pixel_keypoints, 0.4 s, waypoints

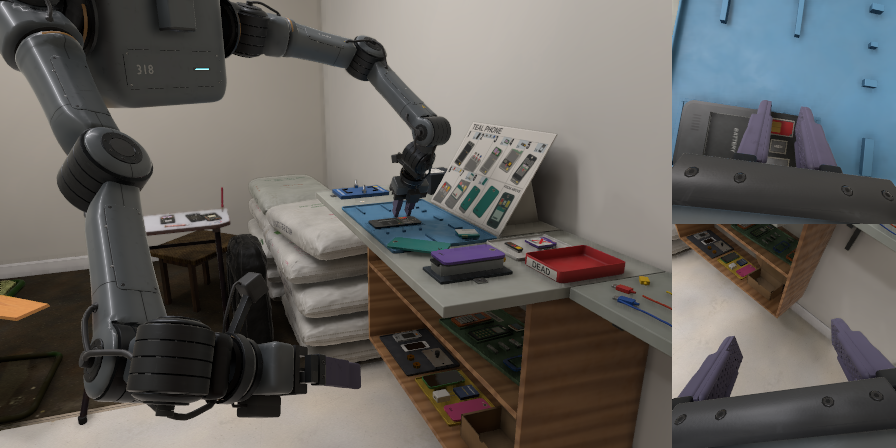R -23 190 602, 61 31 73, 79 -25 -55, 94. L 194 -39 1443, -11 66 74, 97 -10 23, 28. Base. Camera 412, -3 -96 -28

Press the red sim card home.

R408716500 L572431504572478500557479500 B500500500
